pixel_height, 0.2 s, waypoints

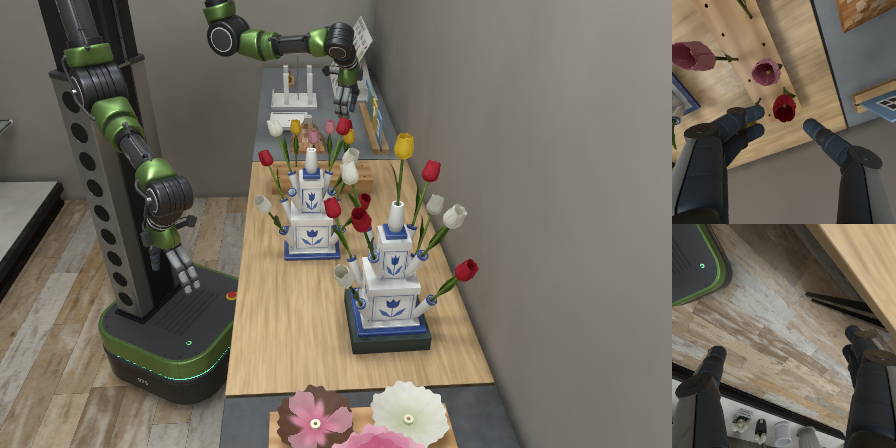R -357 793 920, 9 99 -10, 75 -13 -64, 126, tips 0 -75 146, 12 74 147, -12 74 147. L 51 632 1527, 0 100 -3, 44 2 90, 42, tips 0 30 145, 12 -29 146, -12 -29 147. Base. Camera 873, 1 57 82, 100 -2 0

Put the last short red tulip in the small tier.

R172275080i500500500m500500500 L346113229500500500499t500500500i500501500m500500500 B499500500
